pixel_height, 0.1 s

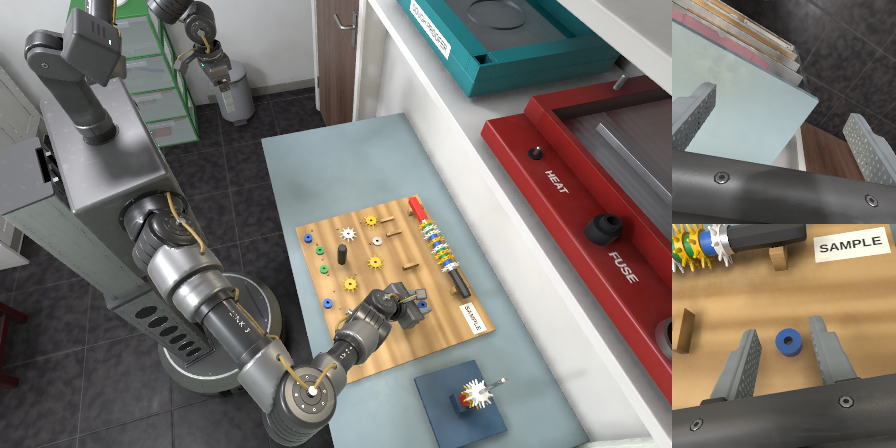R 243 958 378, 69 64 35, 45 0 -90, 42. L -321 683 887, 0 100 0, -54 0 84, 110. Base. Camera 1017, 1 83 55, 100 -1 0

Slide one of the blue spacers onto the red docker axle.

R421302051 L221095334 B500500500
